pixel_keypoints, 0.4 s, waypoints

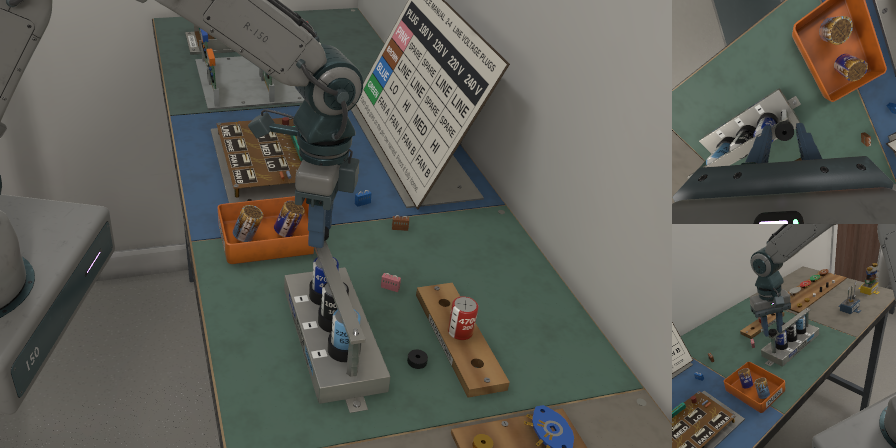R -22 7 1046, -5 81 59, 22 -57 79, 34. Base. Camera 1592, 4 -81 -59

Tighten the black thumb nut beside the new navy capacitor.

R487394500496519506471491495 B500500500
